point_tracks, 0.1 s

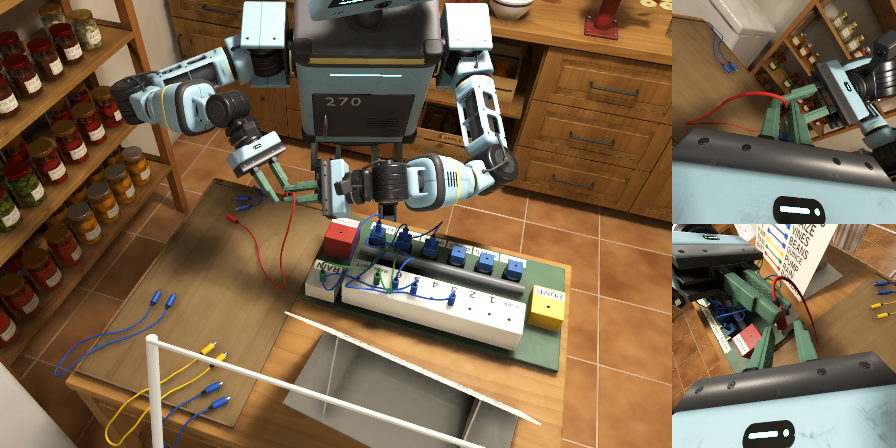R -116 -64 1142, 52 85 5, -74 48 -46, 28. L -94 -61 1117, -96 9 25, -4 -98 18, 12. Base. Camera 1023, 1 -68 -73
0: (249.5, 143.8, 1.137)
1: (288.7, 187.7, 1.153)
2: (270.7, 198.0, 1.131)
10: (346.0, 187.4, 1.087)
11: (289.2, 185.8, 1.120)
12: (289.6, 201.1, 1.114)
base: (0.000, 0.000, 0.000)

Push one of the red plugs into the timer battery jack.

0: (238.5, 136.3, 1.144)
1: (278.3, 179.4, 1.165)
2: (259.5, 190.4, 1.141)
10: (352.0, 184.2, 1.077)
11: (294.6, 187.6, 1.108)
12: (295.2, 197.1, 1.104)
